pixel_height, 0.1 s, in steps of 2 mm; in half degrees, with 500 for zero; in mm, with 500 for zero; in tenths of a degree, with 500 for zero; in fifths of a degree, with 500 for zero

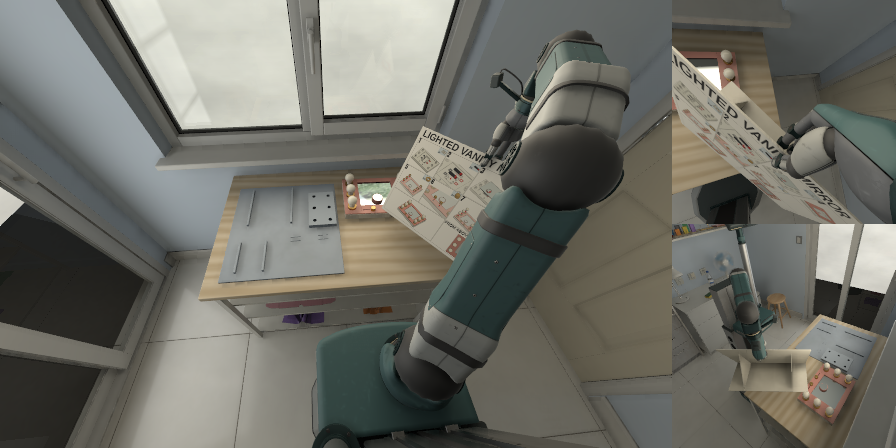R 395 377 503, -45 80 -40, 59 60 54, 0, tips 13 39 124, 21 52 125, 2 51 124. Base. Head -5 52. Camera 1528, 0 79 62, 100 0 0

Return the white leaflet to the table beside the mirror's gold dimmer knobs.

R475162576500482500500t503530485i498483492m503488494 B500500500
